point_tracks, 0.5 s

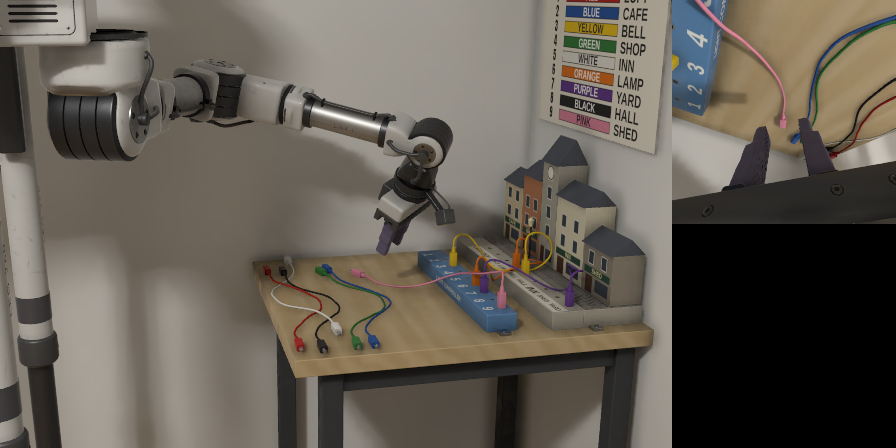R 95 32 1556, -24 72 64, -60 41 -69, 32. Base. Camera 517, 0 -97 -25
0: (409.2, 190.3, 1.478)
1: (396.9, 235.1, 1.573)
2: (380.7, 247.5, 1.538)
base: (0.000, 0.000, 0.000)

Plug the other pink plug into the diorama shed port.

0: (395.9, 221.6, 1.531)
1: (376.4, 247.9, 1.640)
2: (354.0, 253.8, 1.612)
